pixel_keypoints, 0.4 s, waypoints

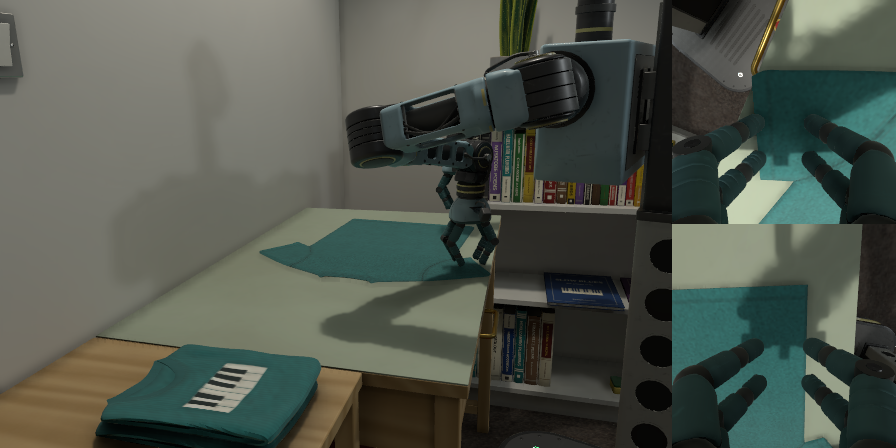R 325 -55 1506, 4 97 24, 91 7 -41, 32, tips 19 -24 131, 19 24 131, -19 24 131, -19 -24 131. L 290 71 1241, 3 97 25, -99 6 -13, 32, tips 19 24 131, 19 -24 131, -19 -24 131, -19 24 131. Base. Camera 413, -3 -97 -25

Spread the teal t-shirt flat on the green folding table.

R627425527616490527635491527t500500500i500501499m500501499r500499499 L632470501620550501641549500t500500500i500500500m500500500r500499500 B500500500
